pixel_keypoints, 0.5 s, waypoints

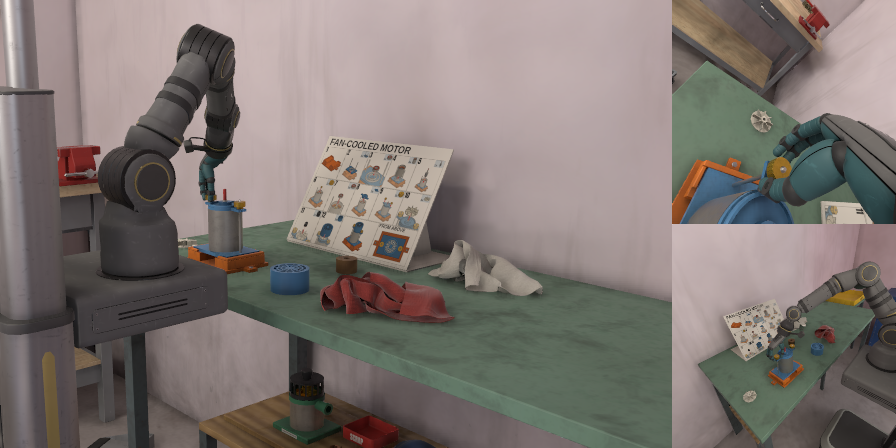R -293 -64 1880, 2 99 16, -37 -14 92, 27, tips 15 20 105, 20 60 105, 5 60 105. Base. Camera 463, 1 -98 -20

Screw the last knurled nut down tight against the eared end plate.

R373377498386455510364455491t498498500i500500500m500500500 B500500500
